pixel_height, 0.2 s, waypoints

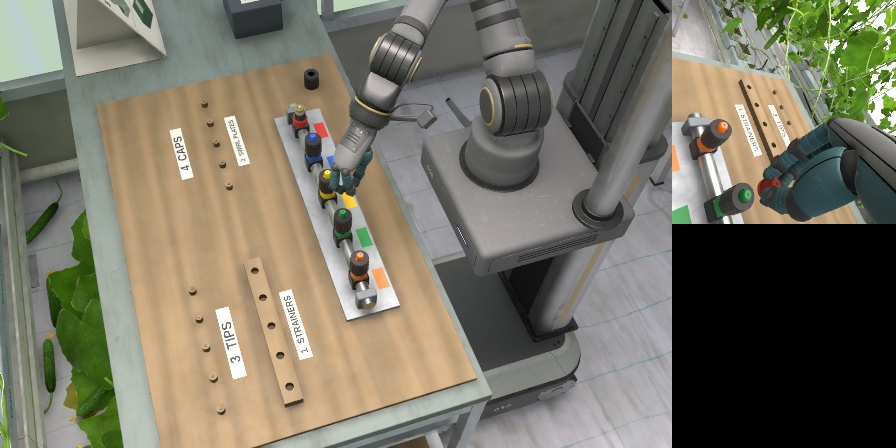R 24 956 731, 0 100 -1, -67 -1 -74, 5, tips 12 28 104, 20 44 106, 5 46 105. Base. Camera 1135, 0 82 57, 100 0 0

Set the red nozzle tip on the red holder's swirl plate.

R325132180500501499495t501509497i499496498m499497499 B500500500
